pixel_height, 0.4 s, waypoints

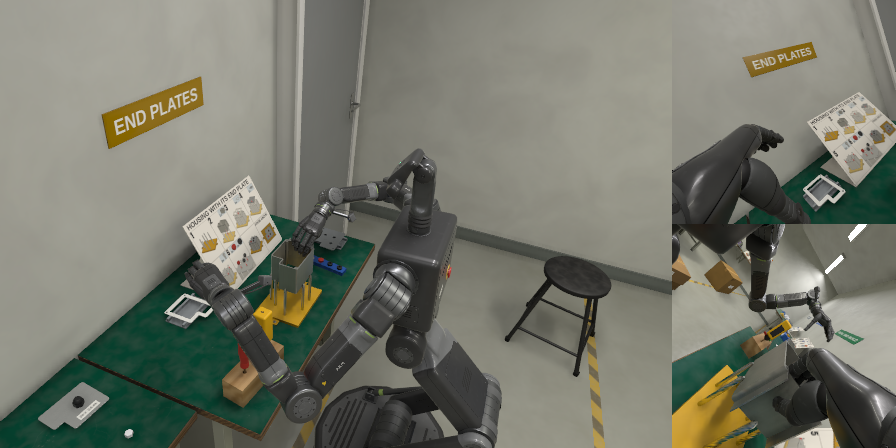R -43 955 1304, -40 85 -34, -17 -43 -89, 0, tips 15 37 124, 21 53 125, 5 51 125, -12 52 121, -28 57 109. L -264 828 963, -18 78 60, 62 56 -55, 96, tips 15 12 123, 21 -106 124, 4 -106 125, -13 -107 122, -28 -104 102. Base. Camera 1138, 4 54 84, 100 -7 0

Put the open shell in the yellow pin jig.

R303261139499500501499t499515495i500496499m499498498r500497499l500499500 L213284309i500500500m500500500 B500500500
